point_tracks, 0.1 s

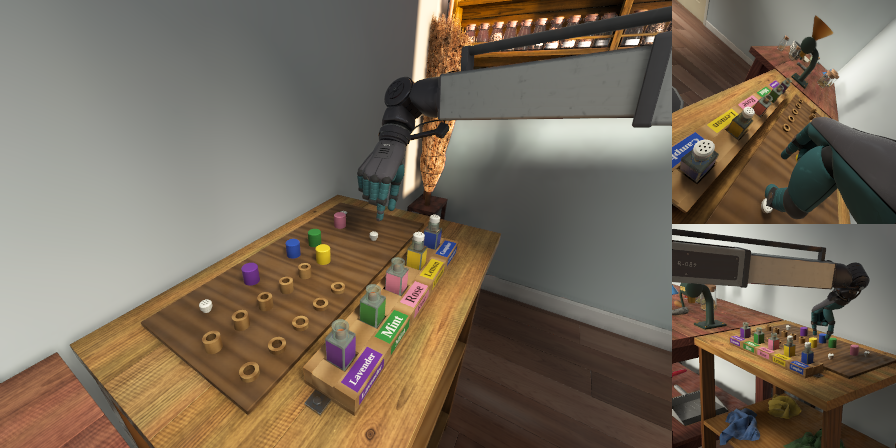R 103 -30 634, 4 89 46, -55 40 -74, 21, tips 15 20 122, 15 75 123, 7 36 83, -9 31 78, -18 32 69. Camera 367, -2 -89 -46
0: (387.0, 150.8, 0.580)
1: (388.8, 205.1, 0.649)
2: (380.4, 212.3, 0.620)
3: (0.015, 0.020, 0.122)
4: (0.015, 0.075, 0.123)
5: (0.007, 0.036, 0.083)
6: (-0.009, 0.031, 0.078)
7: (-0.018, 0.032, 0.069)

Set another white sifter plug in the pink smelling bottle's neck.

0: (378.5, 159.3, 0.616)
1: (381.6, 210.3, 0.684)
2: (370.8, 216.6, 0.657)
5: (0.006, 0.037, 0.085)
6: (-0.009, 0.032, 0.077)
7: (-0.018, 0.033, 0.070)
